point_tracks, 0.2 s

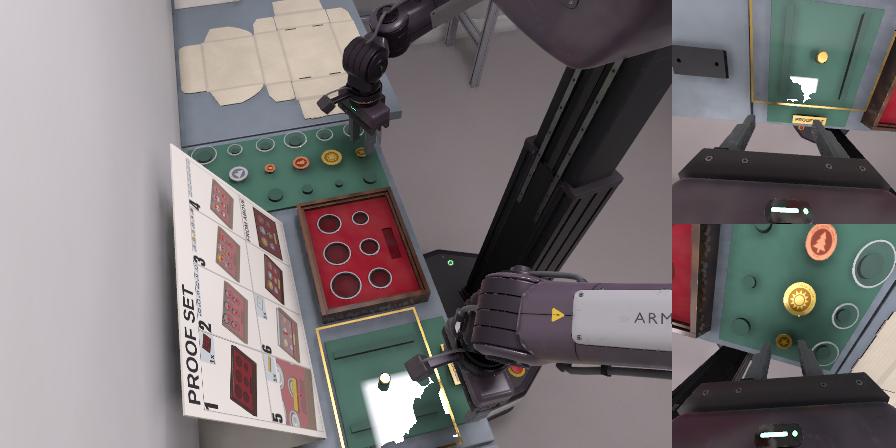R 56 -177 1079, 1 59 81, -60 -65 47, 38. L 181 231 723, 1 58 81, -23 -79 57, 81. Base. Camera 822, -1 -58 -81
0: (362.7, 97.2, 0.982)
1: (369.3, 148.8, 1.065)
2: (352.6, 133.6, 1.093)
10: (478.8, 352.5, 0.625)
11: (447.6, 350.5, 0.751)
12: (473.4, 418.7, 0.694)
base: (0.000, 0.000, 0.000)

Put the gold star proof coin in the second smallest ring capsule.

0: (362.8, 98.2, 0.984)
1: (369.4, 149.6, 1.068)
2: (352.7, 134.4, 1.095)
10: (478.9, 352.6, 0.625)
11: (447.6, 350.6, 0.751)
12: (473.4, 418.8, 0.694)
